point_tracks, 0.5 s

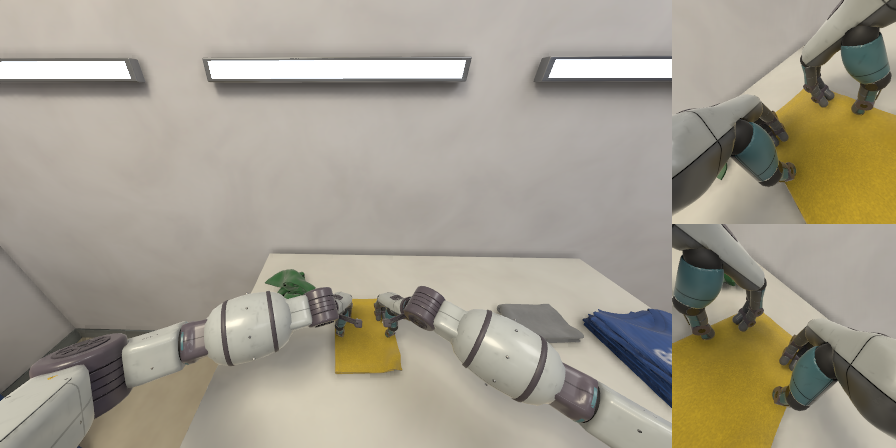R 167 346 775, -6 86 51, -22 -51 83, 42, tips 21 27 153, 30 89 154, 6 89 154. L 26 346 776, 7 86 51, -26 51 -82, 42, tips 21 -27 153, 29 -89 154, 6 -90 154. Base. Head 0 30. Camera 1525, 0 -87 -50
0: (389.7, 299.3, 0.714)
1: (387.1, 331.3, 0.749)
2: (379.9, 315.4, 0.801)
3: (0.021, 0.027, 0.153)
4: (0.030, 0.089, 0.154)
5: (0.006, 0.089, 0.154)
10: (340.6, 299.0, 0.715)
11: (340.3, 330.8, 0.751)
12: (344.5, 315.1, 0.802)
13: (0.021, -0.027, 0.153)
14: (0.029, -0.089, 0.154)
15: (0.006, -0.090, 0.154)
base: (0.000, 0.000, 0.000)
head: (0.001, 0.522)

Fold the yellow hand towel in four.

0: (389.4, 300.8, 0.719)
1: (386.9, 332.5, 0.754)
2: (379.7, 316.7, 0.805)
10: (340.6, 300.4, 0.719)
11: (340.2, 332.0, 0.755)
12: (344.5, 316.3, 0.806)
15: (0.006, -0.089, 0.154)
head: (0.001, 0.524)
